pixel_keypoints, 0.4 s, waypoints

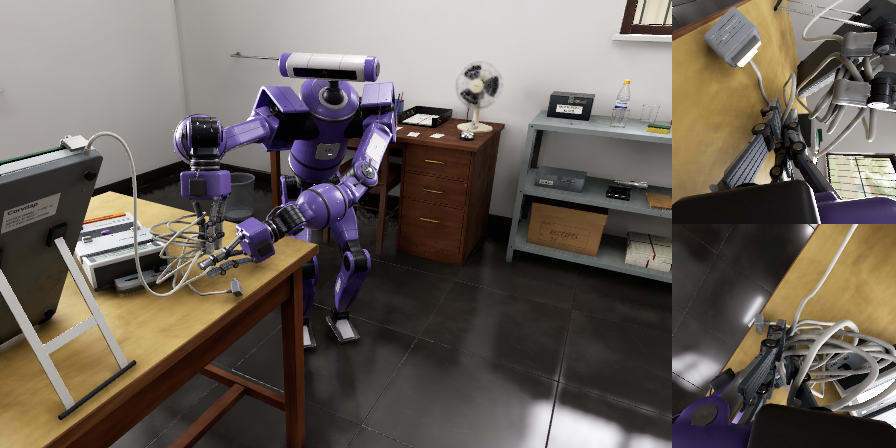R -288 44 1108, 1 99 14, -99 0 10, 8. L -310 103 1188, -76 46 -45, -18 -83 -53, 0. Camera 1376, 1 -92 -40

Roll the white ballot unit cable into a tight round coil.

R371452501379530503370530502 L414526500
